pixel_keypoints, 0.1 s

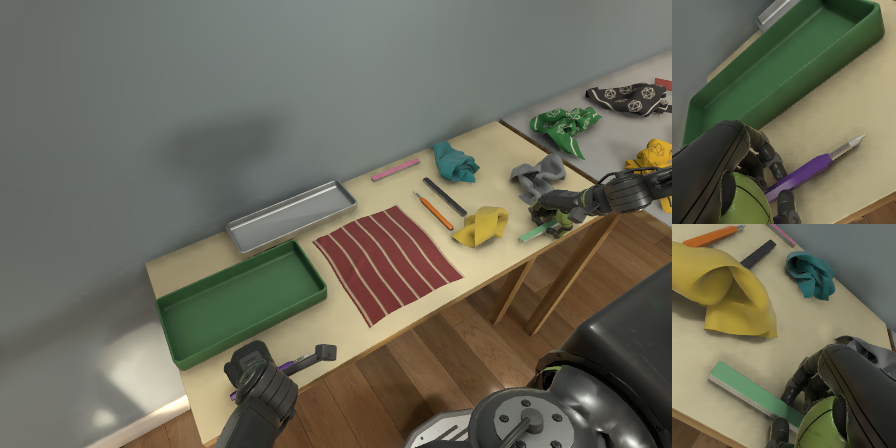R 501 12 970, 2 68 74, -48 -64 60, 6, tips 18 30 107, 19 57 108, 6 45 65, -10 42 58, -22 41 52. L -128 287 736, 3 68 73, 52 61 -59, 2, tips 18 -34 106, 19 -58 108, 6 -44 65, -10 -41 58, -22 -41 52. Base. Camera 1515, -2 -68 -74

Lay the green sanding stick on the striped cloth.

R724447491708505494702498490t500502499i501495498m500500500r500500500l500500500 L418682488431733492428721488t501498498i500503499m500500500r500500500l501501500 B500500500
